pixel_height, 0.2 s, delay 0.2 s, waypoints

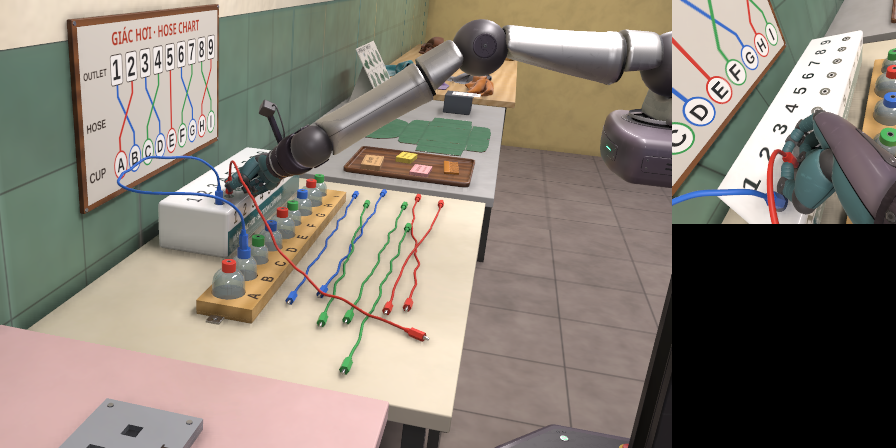R -201 444 1358, -83 55 -6, 3 16 99, 0, tips 12 36 105, 19 57 107, 6 46 62, -11 43 55, -22 42 50. Base. Camera 566, 2 35 94, 100 -6 0

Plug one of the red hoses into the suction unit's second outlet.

R223191111503499498500t507520488i504482488m500500500r500500500l500500500 B500500500
